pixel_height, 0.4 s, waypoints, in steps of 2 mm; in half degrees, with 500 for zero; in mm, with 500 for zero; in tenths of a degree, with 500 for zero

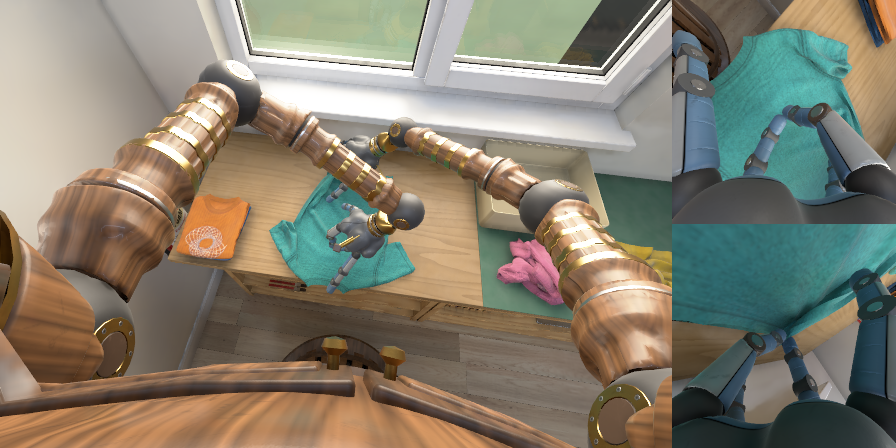R -2 827 646, -66 74 11, -73 -67 12, 0, tips 0 -9 181, 116 0 177, 1 8 183, -115 0 177. L 2 807 356, -53 84 9, -83 -54 13, 0, tips 0 10 178, 132 0 169, 0 -9 178, -133 0 168. Base. Camera 1704, 0 88 47, 100 0 0

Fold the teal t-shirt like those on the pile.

R335170439t500531478i500500500m499454466 L315236458496500475540t500520500i513500490m500478501r488500490 B500500500
